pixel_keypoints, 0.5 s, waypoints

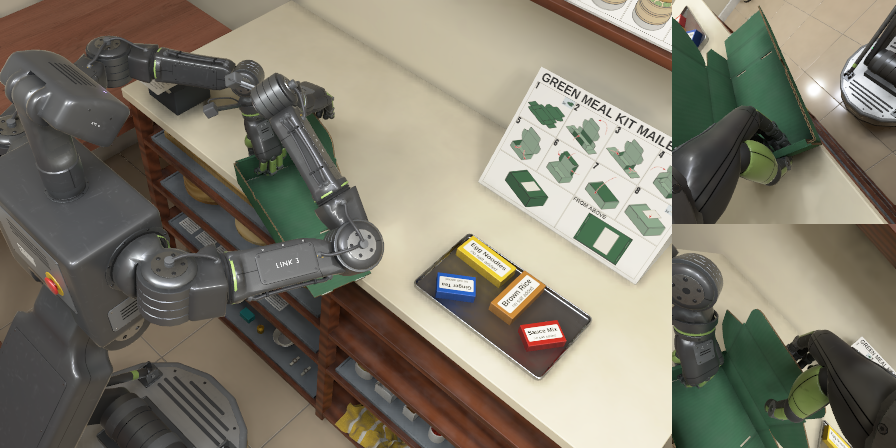R -63 -203 1461, 4 52 85, 48 -76 44, 60, tips 15 9 124, 21 85 125, 4 84 125, -12 85 122, -27 84 111. L -186 -136 1677, -23 44 87, -58 -78 24, 5, tips 12 -39 122, 19 -58 125, 4 -61 123, -13 -64 120, -28 -62 109. Base. Camera 2084, 5 -65 -76

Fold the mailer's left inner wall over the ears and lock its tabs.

R464289500459368501477330499t500500500i500498500m500500500r500500500l500504499 L427377507417413506421421507t508468484i501520491m500504498r500501500l501501500 B500500500
